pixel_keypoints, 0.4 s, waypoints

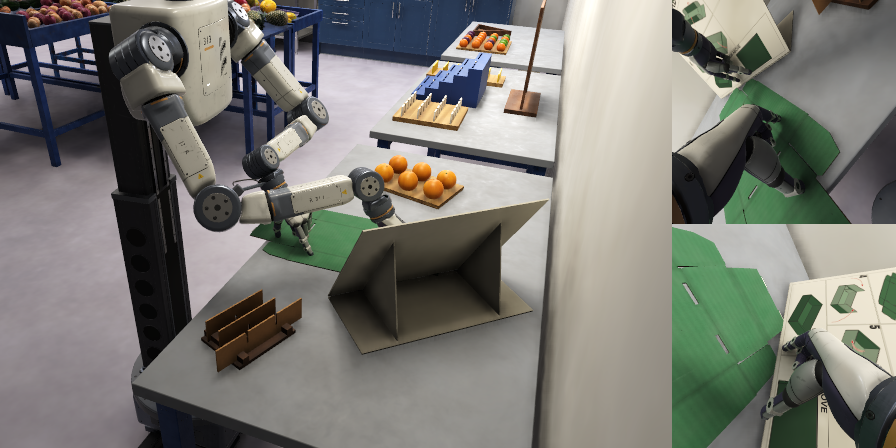R 143 101 1304, -12 95 30, 99 8 12, 67, tips 15 -13 123, 20 95 127, 6 44 75, -10 40 66, -22 39 60. L -110 48 1433, 4 81 59, -76 -36 54, 72, tips 13 10 122, 17 -109 123, 6 -44 74, -10 -40 66, -22 -39 60. Base. Camera 1624, 4 -87 -50

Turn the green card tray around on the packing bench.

R582502486553572486593578486t499500501i493519493m500500500r500500500l500499501 L453476509446523507469541509t505497501i500502500m500500500r499500500l501500500 B500500500
